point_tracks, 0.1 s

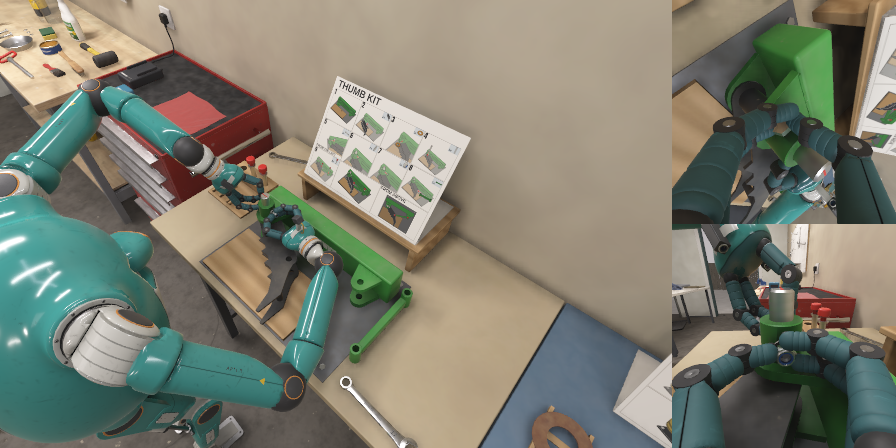R -174 -33 1053, -67 -58 47, 74 -54 39, 5, tips 0 -14 129, 12 4 129, -12 13 130. L -219 -68 1081, 62 47 62, 74 -61 -27, 0, tips 0 11 144, 12 5 141, -12 -15 146. Base. Camera 900, 0 -66 -75
0: (299.5, 236.9, 0.997)
1: (269.0, 213.7, 1.048)
2: (276.3, 208.9, 1.058)
3: (0.000, -0.014, 0.129)
4: (0.012, 0.004, 0.129)
5: (-0.012, 0.013, 0.130)
10: (224.7, 176.0, 1.006)
11: (260.8, 197.0, 1.078)
12: (256.0, 201.4, 1.083)
13: (0.000, 0.011, 0.144)
14: (0.012, 0.005, 0.141)
15: (-0.012, -0.015, 0.146)
base: (0.000, 0.000, 0.000)

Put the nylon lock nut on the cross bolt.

0: (300.4, 237.6, 0.997)
1: (270.8, 213.8, 1.050)
2: (276.6, 210.1, 1.058)
3: (0.000, -0.011, 0.128)
4: (0.012, 0.006, 0.130)
5: (-0.012, 0.008, 0.128)
10: (225.0, 176.1, 1.006)
11: (261.2, 196.9, 1.078)
12: (256.4, 201.3, 1.084)
13: (0.000, -0.010, 0.133)
14: (0.012, 0.013, 0.136)
15: (-0.012, 0.010, 0.134)
